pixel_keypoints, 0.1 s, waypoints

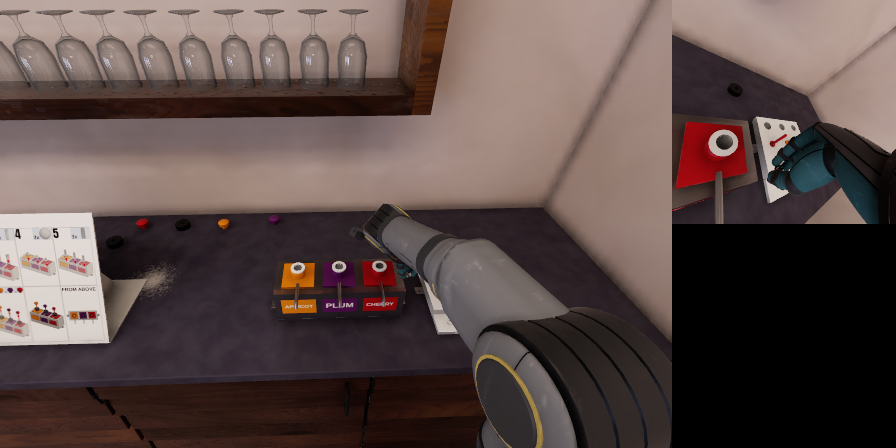R 153 104 666, 0 78 63, 75 -41 51, 6, tips 13 29 104, 18 47 105, 3 49 105. Base. Camera 662, 0 -78 -63

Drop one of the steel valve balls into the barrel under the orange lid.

R496494534494561532499553529t500506498i500496498m500497499 B500500500
